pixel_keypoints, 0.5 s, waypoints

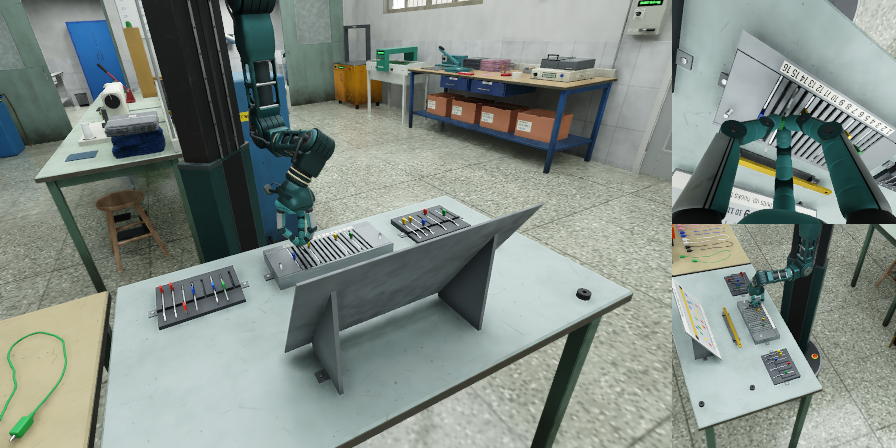R -92 38 938, 6 88 47, 90 -25 35, 4, tips 0 -12 152, 8 5 152, -8 5 152. Base. Camera 1375, -6 -88 -48

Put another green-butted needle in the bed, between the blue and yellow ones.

R459463506461527507467525504t500506497i500497499m502496498 B500500500
